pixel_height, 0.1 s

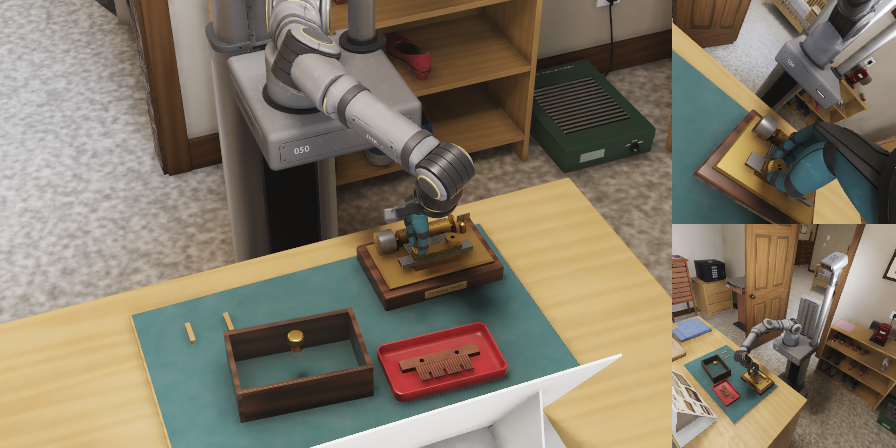R 91 1128 1276, 2 99 -13, -18 13 98, 13, tips 13 27 104, 20 52 104, 4 53 104. Base. Camera 1221, -2 65 76, 100 3 0

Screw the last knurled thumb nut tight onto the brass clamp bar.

R419243095500534500487t503522491i499489497m501491497 B500500500
